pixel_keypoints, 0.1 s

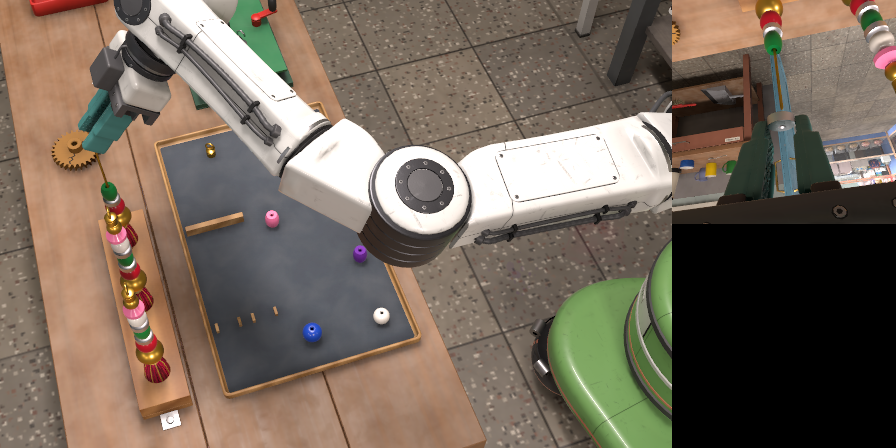R -286 -108 1089, -60 60 53, 31 78 -54, 21. Base. Camera 1095, 0 -56 -83

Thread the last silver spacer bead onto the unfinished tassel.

R300264499248351498253385500 B500500500
